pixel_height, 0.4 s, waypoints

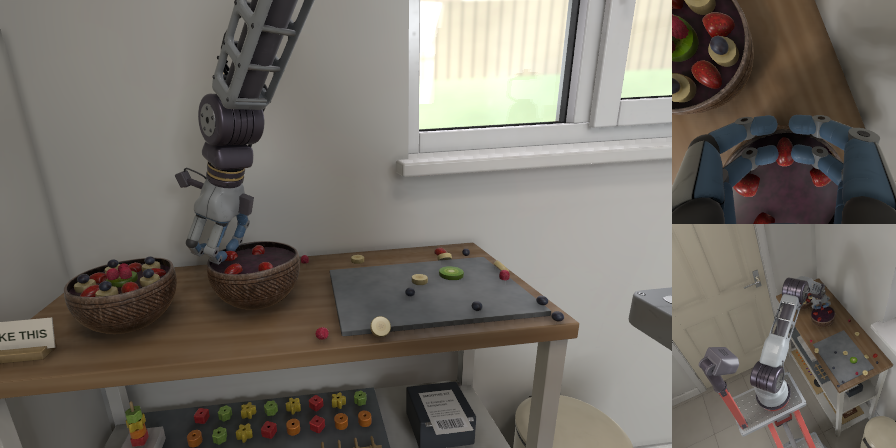R -232 244 660, -29 93 22, 29 -14 95, 11, tips 18 -14 129, 18 13 129, -18 15 130, -18 -14 130. Camera 329, -2 29 96, 100 5 0

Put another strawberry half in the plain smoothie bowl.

R216254081500501500508t500495501i500505501m500503500r500497500
